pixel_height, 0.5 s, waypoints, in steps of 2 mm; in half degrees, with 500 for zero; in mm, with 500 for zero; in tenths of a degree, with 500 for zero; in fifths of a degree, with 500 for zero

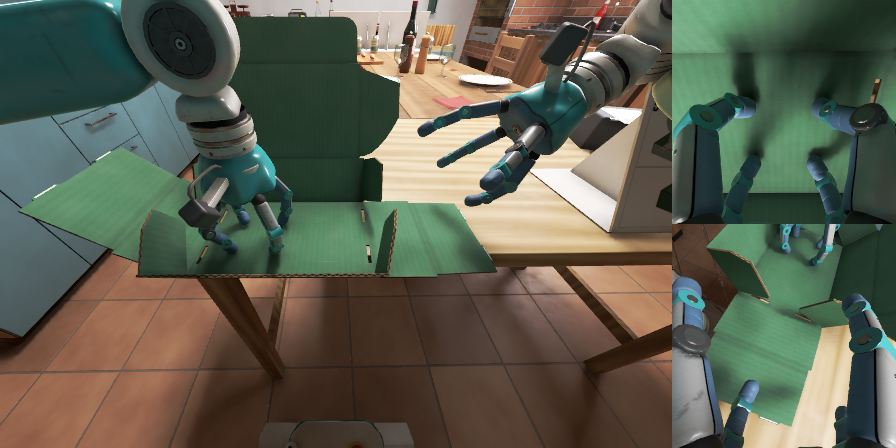R 159 149 261, -75 65 -12, 17 36 92, 126, tips 0 -84 118, 68 0 125, 0 83 118, -44 0 126. L -112 228 229, 0 100 0, -71 1 -70, 66, tips 0 39 123, 40 0 123, 0 -40 123, -40 0 123. Base. Head 0 43. Camera 1013, 0 68 73, 100 0 0

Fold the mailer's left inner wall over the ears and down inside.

R455172427514465494500t500487490i503500499m500506495r494500498 L257235388500499501497i505500502m500503500r497500500 B500500500 E500500
